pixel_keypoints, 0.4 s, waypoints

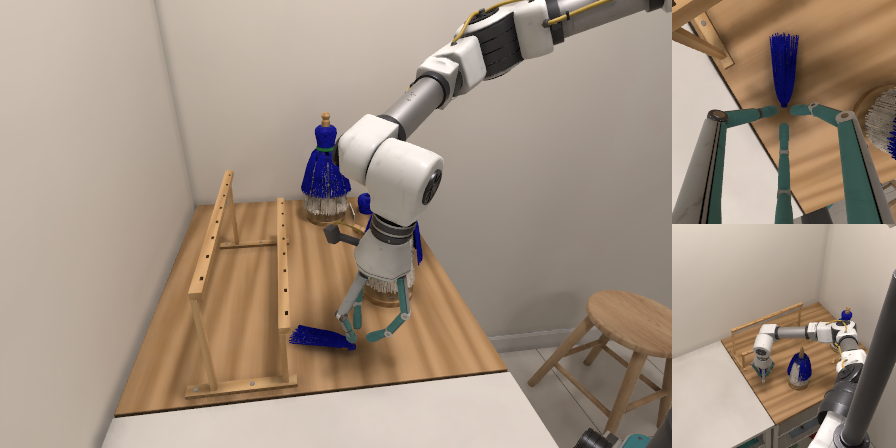R 41 181 636, -17 83 53, 75 -24 62, 22, tips 0 -17 200, 15 9 200, -15 9 199. Base. Camera 518, 1 -87 -49

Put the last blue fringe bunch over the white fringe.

R536580505511668502531650507t500500500i500500500m501499500 B500500500
